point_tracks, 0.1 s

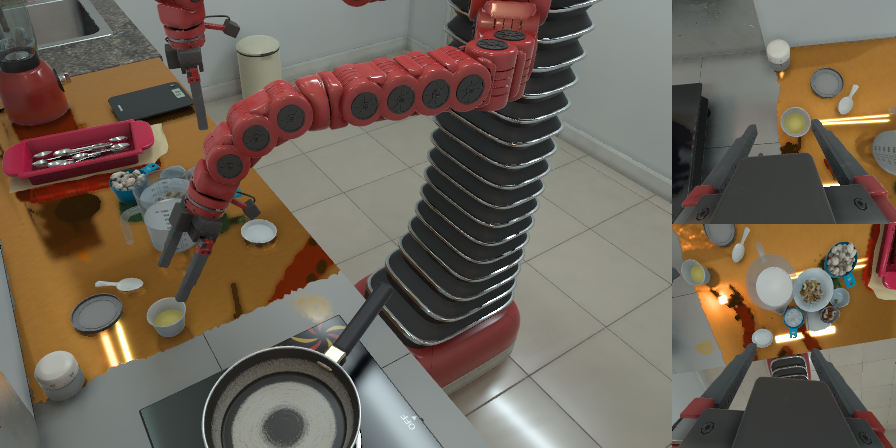R -263 -218 1049, 0 76 65, -26 -63 73, 80. L -271 88 902, -45 82 35, -52 -56 65, 80. Camera 799, 0 -75 -66
0: (188.4, 51.1, 0.971)
1: (201.8, 123.4, 1.013)
2: (197.6, 98.9, 1.086)
10: (198.5, 216.4, 0.860)
11: (163.3, 257.9, 0.934)
12: (182.9, 295.2, 0.870)

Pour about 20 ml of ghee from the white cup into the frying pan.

0: (188.5, 51.2, 0.971)
1: (202.0, 123.5, 1.013)
2: (197.8, 98.9, 1.086)
10: (193.2, 224.3, 0.889)
11: (157.6, 263.8, 0.961)
12: (176.2, 300.4, 0.897)
